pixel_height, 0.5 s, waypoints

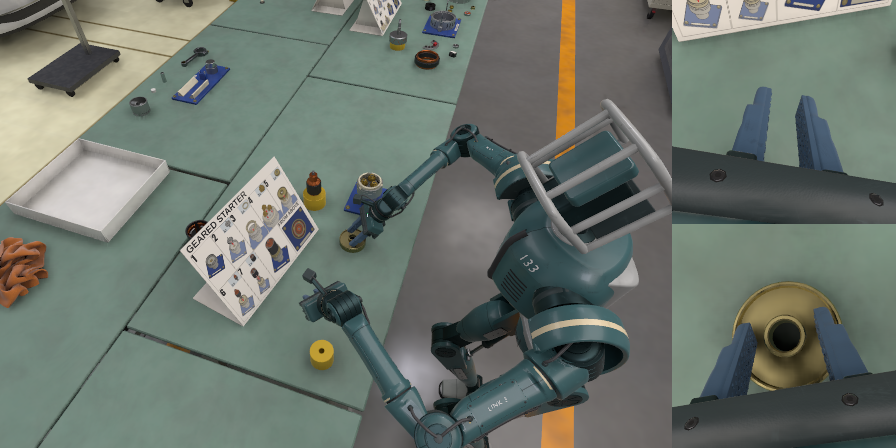R 52 1138 935, -59 80 -5, -9 0 100, 47. L -63 988 614, -38 71 59, 83 -1 55, 21. Base. Camera 1171, 0 75 66, 100 0 0

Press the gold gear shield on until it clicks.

R352235035500500500453 L311295183500500500500
